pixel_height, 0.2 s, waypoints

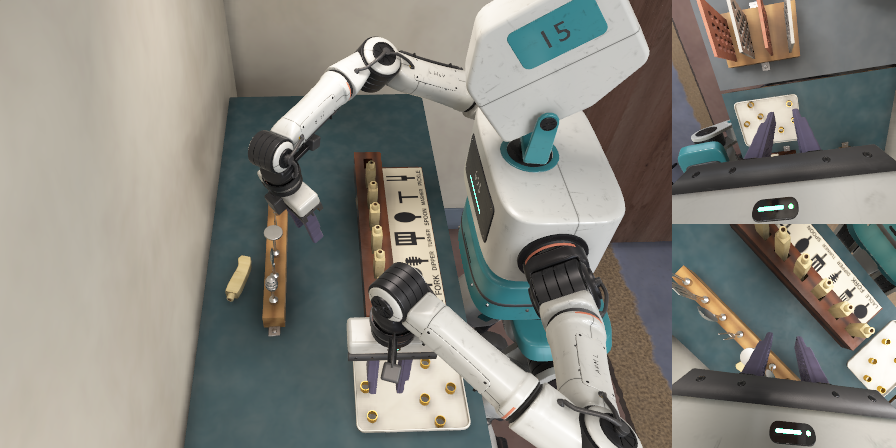R -55 956 827, 21 96 17, 64 0 -77, 42. L 82 927 468, 0 100 0, -100 0 -3, 32. Base. Camera 1106, 0 75 66, 100 0 0

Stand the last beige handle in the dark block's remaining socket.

R292223149493459505500 L385383179 B500500500
